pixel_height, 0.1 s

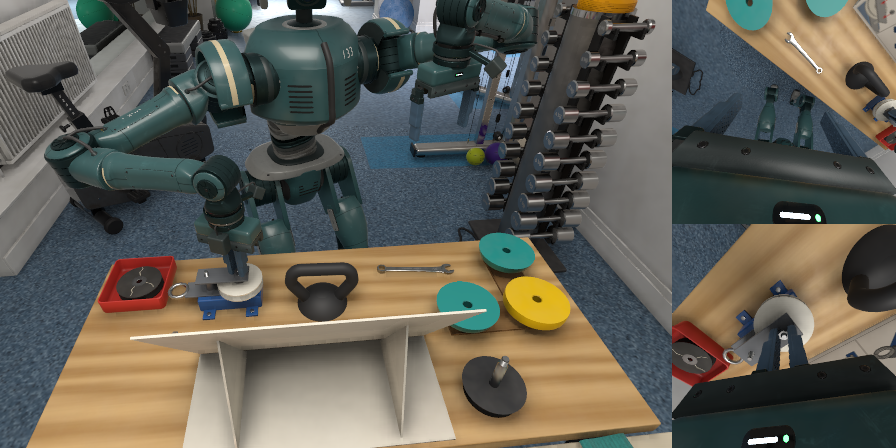R -192 567 556, 1 100 0, 95 -1 -30, 12. L 201 343 720, 0 100 0, -87 0 -49, 110. Base. Camera 655, 0 63 77, 100 0 0

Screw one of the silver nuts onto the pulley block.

R236267088501555500488 L438125311 B500500500
